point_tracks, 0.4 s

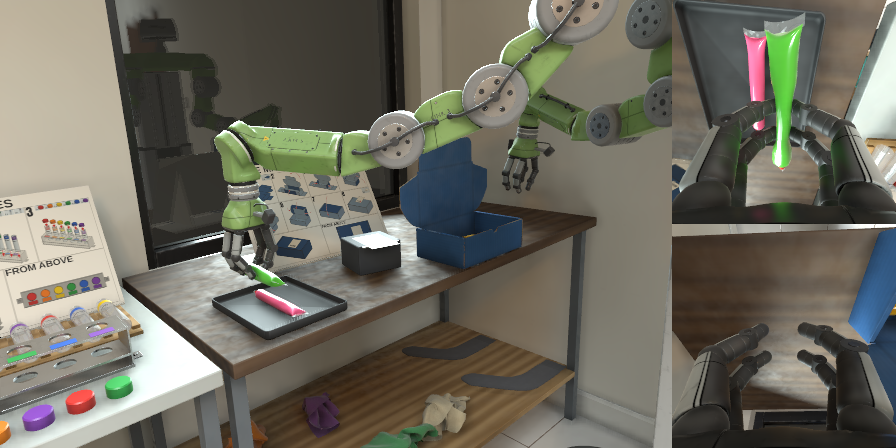R 555 -116 1527, -3 93 36, -78 20 -59, 31, tips 19 -24 147, 18 23 146, -18 24 147, -18 -23 147. L -172 93 1027, 6 97 24, -75 20 -63, 7, tips 18 11 146, 18 -12 146, -18 -12 146, -18 11 146. Base. Camera 426, -7 -97 -24
0: (524.0, 146.0, 1.484)
1: (522.1, 183.7, 1.542)
2: (512.4, 186.3, 1.512)
3: (0.019, -0.024, 0.147)
4: (0.018, 0.023, 0.146)
5: (-0.018, 0.024, 0.147)
6: (-0.018, -0.023, 0.147)
10: (245.0, 211.5, 0.998)
11: (245.2, 270.3, 1.019)
12: (256.7, 266.8, 1.036)
13: (0.018, 0.011, 0.146)
14: (0.018, -0.012, 0.146)
15: (-0.018, -0.012, 0.146)
16: (-0.018, 0.011, 0.146)
base: (0.000, 0.000, 0.000)

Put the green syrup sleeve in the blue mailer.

0: (524.0, 146.0, 1.483)
1: (522.0, 183.6, 1.542)
2: (512.4, 186.3, 1.512)
4: (0.018, 0.024, 0.147)
6: (-0.018, -0.024, 0.147)
10: (244.5, 210.5, 0.997)
11: (245.3, 269.3, 1.019)
12: (256.0, 266.0, 1.035)
13: (0.018, 0.010, 0.146)
14: (0.018, -0.011, 0.146)
16: (-0.018, 0.010, 0.146)
